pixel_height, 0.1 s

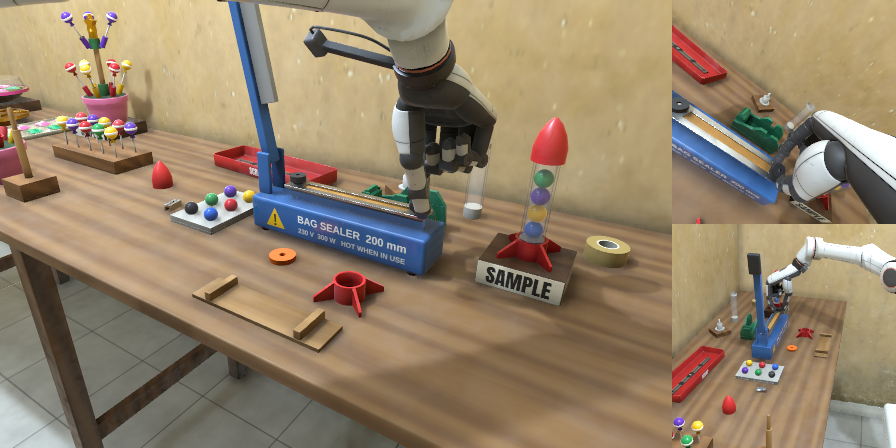R 120 239 602, 0 100 0, 54 0 84, 5, tips 10 47 177, 32 82 178, 9 63 99, -14 59 88, -31 58 79. Base. Camera 344, 0 42 91, 100 0 0

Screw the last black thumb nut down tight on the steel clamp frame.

R420196105500500500495t514514496i493486495m500500500r500500500l501500499 B500500500
